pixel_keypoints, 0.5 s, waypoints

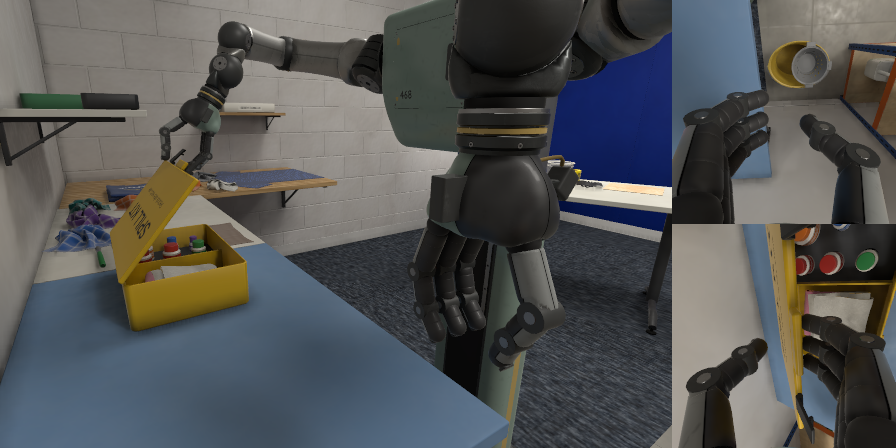R -363 -148 871, -47 88 -4, 72 40 56, 32, tips 0 -26 145, 23 24 147, 0 24 147, -23 24 147. L 117 88 312, 0 96 27, 43 25 -87, 31, tips 0 25 145, 23 -23 147, 0 -23 147, -23 -23 146. Base. Camera 412, 1 -96 -28

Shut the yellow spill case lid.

R387364538353421539371435533t500500500m500500500r500499500 L656443500667684493616635506t500500500i500500500m500500499r500500500 B500500500
